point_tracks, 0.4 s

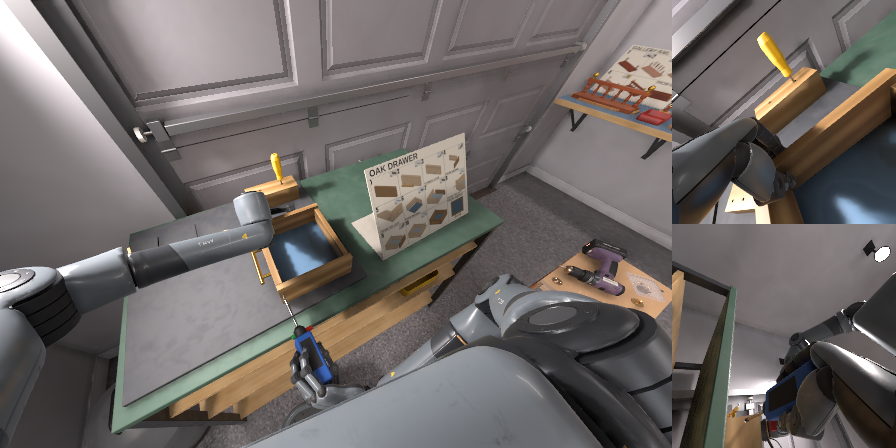R -65 299 508, -52 -66 55, -69 -5 -72, 34, tips 1 21 121, 25 66 124, 6 77 124, -14 68 121. L -229 11 739, -1 65 76, 44 69 -58, 8, tips 17 -33 123, 24 -57 125, 6 -57 125, -13 -57 122. Base. Camera 633, 0 -66 -75
0: (334.0, 414.1, 0.442)
1: (315.6, 350.4, 0.527)
2: (296.8, 359.4, 0.488)
3: (0.001, 0.021, 0.121)
4: (0.025, 0.066, 0.124)
5: (0.006, 0.077, 0.124)
6: (-0.014, 0.068, 0.121)
10: (256.4, 199.9, 0.647)
11: (266.7, 229.2, 0.731)
12: (264.5, 223.3, 0.747)
13: (0.017, -0.033, 0.123)
14: (0.024, -0.057, 0.125)
15: (0.006, -0.057, 0.125)
16: (-0.013, -0.057, 0.122)
base: (0.000, 0.000, 0.000)

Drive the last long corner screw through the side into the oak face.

0: (331.0, 406.6, 0.449)
1: (311.2, 345.9, 0.529)
2: (297.9, 351.7, 0.501)
3: (0.020, 0.068, 0.102)
4: (0.023, 0.044, 0.115)
5: (0.007, 0.062, 0.120)
6: (-0.014, 0.063, 0.120)
10: (257.3, 200.9, 0.645)
11: (267.5, 229.6, 0.730)
12: (265.9, 225.4, 0.742)
13: (0.024, -0.075, 0.098)
14: (0.022, -0.029, 0.110)
15: (0.006, -0.040, 0.117)
16: (-0.012, -0.048, 0.118)
